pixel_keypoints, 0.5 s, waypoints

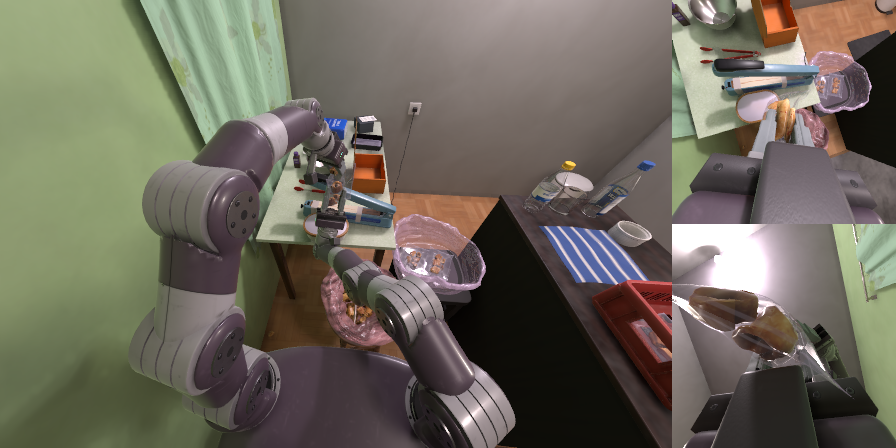R 0 -102 695, 20 -87 -44, -98 -13 -17, 39. L 2 -162 642, 29 19 94, 86 38 -34, 24. Base. Head 5 48. Camera 1495, 0 -67 -74

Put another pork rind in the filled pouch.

R492500500507452499492447502 L485383503505418505494412500
